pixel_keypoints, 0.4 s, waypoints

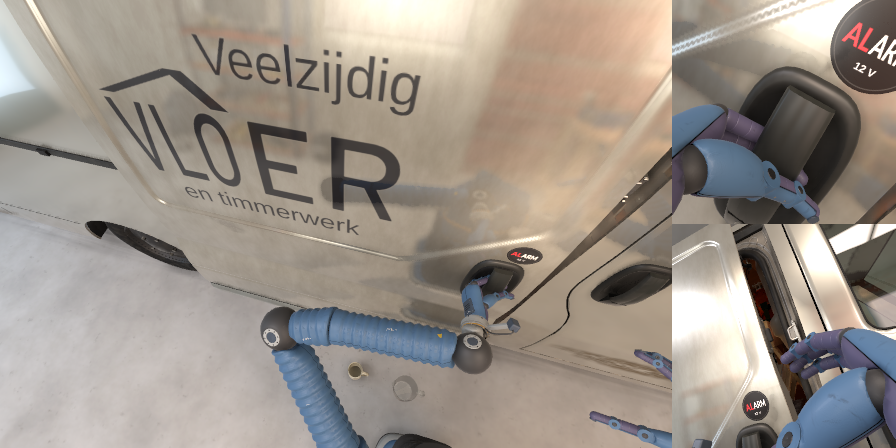R 511 294 624, -70 -51 50, 54 -83 -10, 116, tips 15 -27 139, 23 111 142, 6 111 142, -11 112 137. L 440 171 915, 85 -14 51, 43 75 -51, 10, tips 13 -17 145, 21 -44 139, 6 -40 139, -11 -55 135. Camera 2085, -4 -51 -86

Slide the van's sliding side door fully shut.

R859820505760782504806694504 L667584526695576529691567522t502484500i499507498m500497501r500499502
